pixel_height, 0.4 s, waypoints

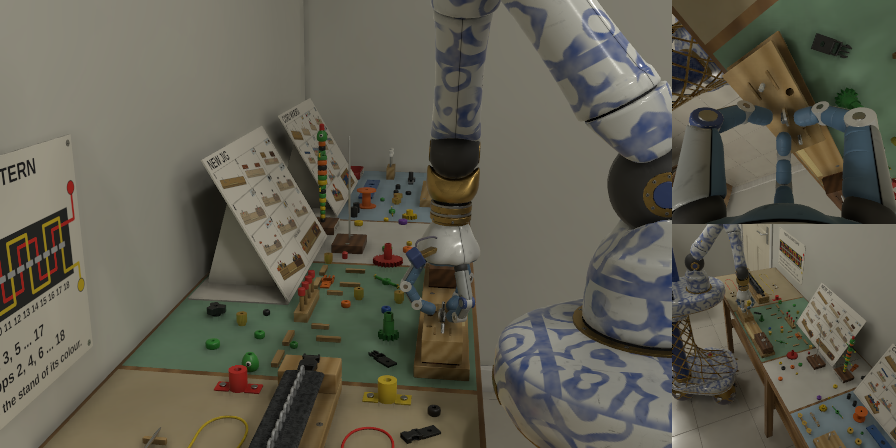R 162 435 1021, -2 100 2, -35 -2 94, 26, tips 0 -23 133, 18 10 132, -18 10 132. Base. Camera 503, 0 27 96, 100 1 0

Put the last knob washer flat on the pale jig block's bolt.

R440307075499500498499t500501500i500500500m500500500 B500500500
